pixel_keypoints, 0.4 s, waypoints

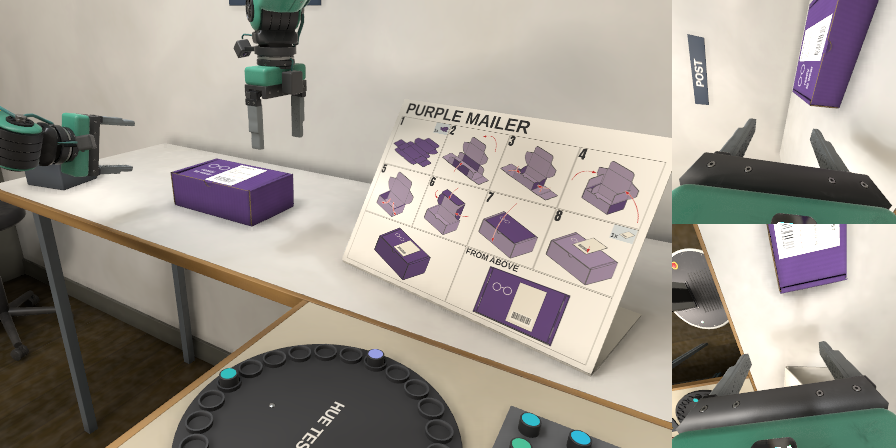R -102 -157 893, -1 92 39, 55 -32 77, 100. L -424 -158 1011, 52 -12 85, -13 97 21, 80. Base. Camera 398, 1 -92 -38

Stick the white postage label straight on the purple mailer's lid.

done
